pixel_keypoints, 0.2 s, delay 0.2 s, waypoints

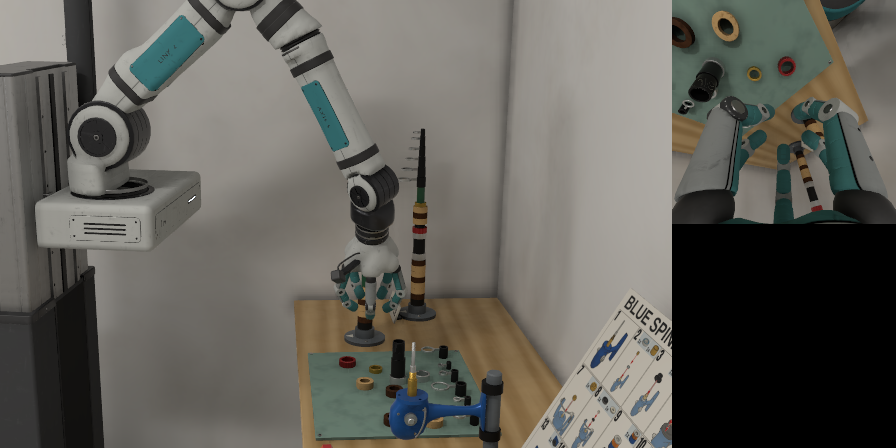R 65 144 1679, 0 82 57, 4 -57 82, 47, tips 0 -32 146, 30 -10 147, 19 26 147, -19 25 146, -30 -10 147. Camera 681, 1 -97 -25

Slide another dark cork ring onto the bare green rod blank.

R542551467541657446541635450t500500500i500500500m500500500r500500500l499500500
